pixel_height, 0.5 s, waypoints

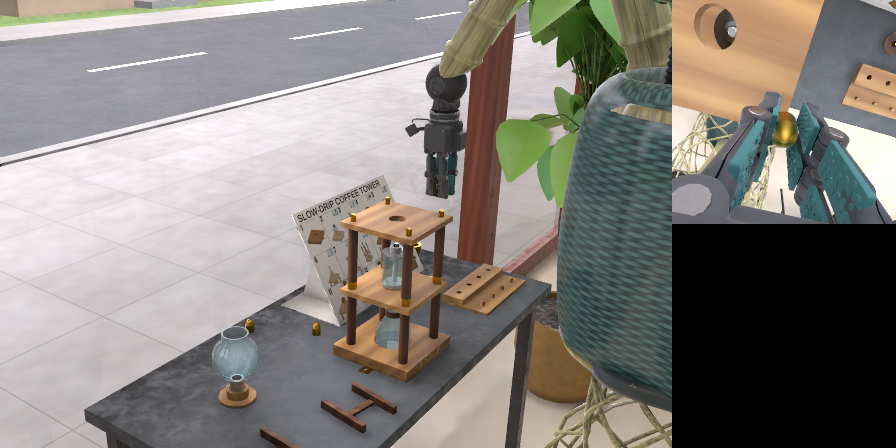R 237 524 1588, 1 100 0, 59 0 81, 18. Base. Camera 919, 0 36 93, 100 -1 0

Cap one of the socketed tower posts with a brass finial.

R436192384499500500482 B500500500
